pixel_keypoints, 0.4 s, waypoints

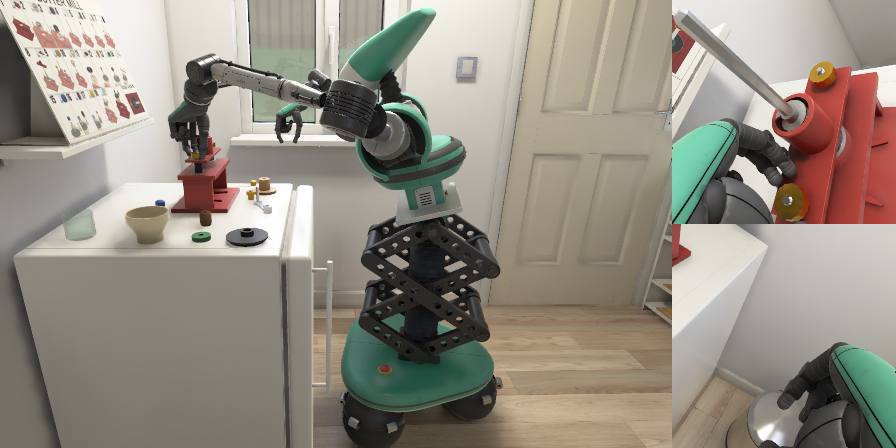R -161 -286 1512, -2 98 20, -100 -1 -4, 17, tips 15 24 124, 15 70 125, 7 43 74, -10 41 66, -21 39 60. L -340 -177 1097, -2 94 34, 68 26 -69, 38, tips 15 -20 124, 24 -73 125, 7 -74 125, -10 -41 65, -21 -39 59. Base. Camera 1219, 2 -94 -35

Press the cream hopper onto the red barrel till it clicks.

R451318500456373500447372500t500500500i499500500m500500500r500500500l500500500 L353294485362373487353369483t500500500i500500500m499499500r500501501l500499499 B500500500
